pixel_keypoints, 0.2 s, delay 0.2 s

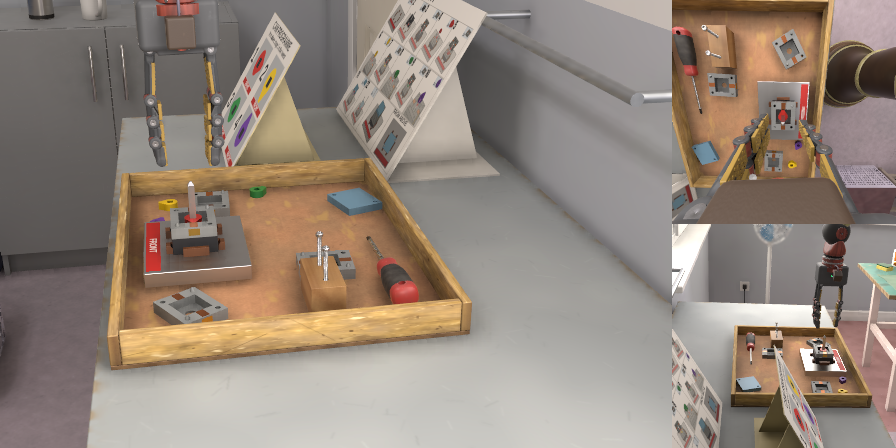R -182 -94 1060, 0 92 40, -97 10 -23, 48. Base. Camera 494, 0 -92 -40

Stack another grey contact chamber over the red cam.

R343316433383456454314483416 B500500500
